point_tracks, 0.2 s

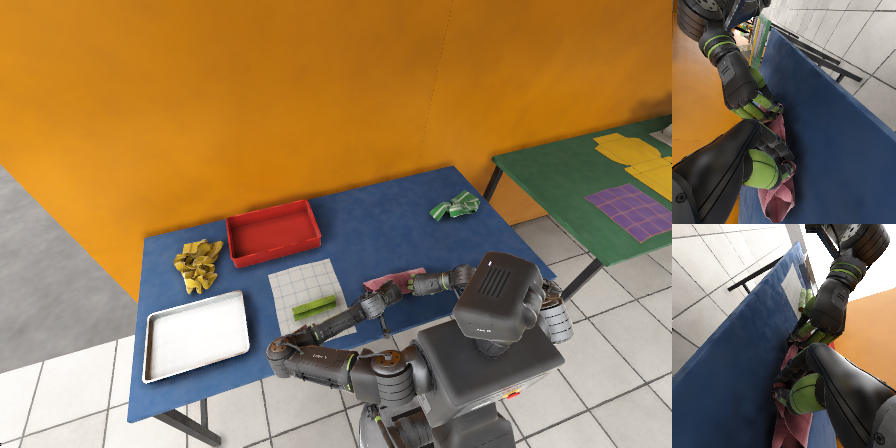R 306 252 1222, -13 25 96, -98 11 -17, 0, tips 14 40 123, 22 52 125, 4 55 125, -13 56 122, -30 57 110. L 187 274 1203, -13 20 97, -92 34 -19, 0, tips 15 -41 124, 22 -54 126, 3 -53 125, -14 -55 122, -30 -57 110. Base. Camera 1909, -2 -67 -74
0: (428.1, 287.2, 1.107)
1: (417.6, 288.6, 1.223)
2: (412.6, 289.4, 1.220)
3: (0.014, 0.040, 0.123)
4: (0.022, 0.052, 0.125)
5: (0.004, 0.055, 0.125)
6: (-0.013, 0.056, 0.122)
7: (-0.030, 0.057, 0.110)
10: (394.5, 296.5, 1.087)
11: (382.3, 296.9, 1.201)
12: (387.0, 294.8, 1.205)
13: (0.015, -0.041, 0.124)
14: (0.022, -0.054, 0.126)
15: (0.003, -0.053, 0.125)
16: (-0.014, -0.055, 0.122)
17: (-0.030, -0.057, 0.110)
base: (0.000, 0.000, 0.000)

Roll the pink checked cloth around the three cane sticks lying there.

0: (428.7, 287.0, 1.110)
1: (422.9, 288.1, 1.230)
2: (408.6, 290.2, 1.220)
3: (0.015, 0.019, 0.124)
4: (0.021, 0.074, 0.125)
5: (0.005, 0.073, 0.125)
6: (-0.013, 0.069, 0.122)
7: (-0.027, 0.076, 0.109)
10: (393.3, 296.7, 1.088)
11: (377.1, 299.2, 1.199)
12: (390.3, 293.5, 1.210)
13: (0.015, -0.019, 0.124)
14: (0.021, -0.073, 0.125)
15: (0.004, -0.071, 0.125)
16: (-0.013, -0.074, 0.122)
17: (-0.027, -0.077, 0.109)
